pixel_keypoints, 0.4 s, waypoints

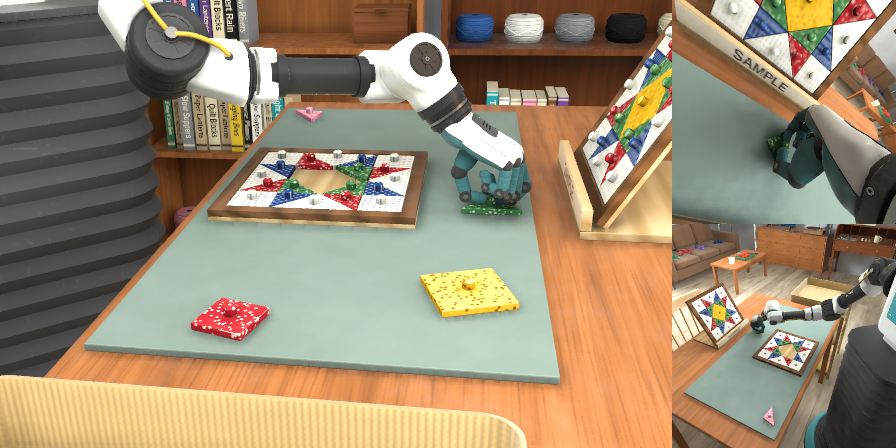R 211 -21 1057, 3 92 39, 97 7 -25, 3, tips 18 33 106, 19 58 107, 6 43 71, -9 40 63, -21 39 57. Base. Camera 414, -3 -92 -39

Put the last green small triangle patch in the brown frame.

R655317493644447492658448494t500502499i500496499m500500495r500500496l500500497 B500500500
